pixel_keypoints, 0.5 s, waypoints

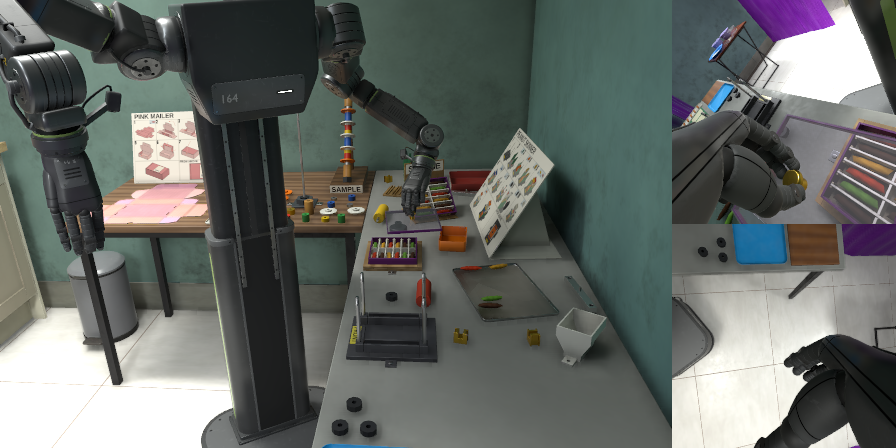R -357 -12 807, -35 46 82, 44 85 -29, 81, tips 13 -10 103, 18 89 104, 3 90 105, -11 90 102, -24 88 86. L 205 -36 1542, 6 93 37, 53 -34 78, 12, tips 13 -26 105, 20 -49 106, 5 -51 105, -9 -35 47, -18 -35 43. Base. Camera 716, -6 -93 -37

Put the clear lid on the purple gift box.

R249418500 L554445545556502541552506548t502484495i498508497m500507497r501501501l501501501 B500500500
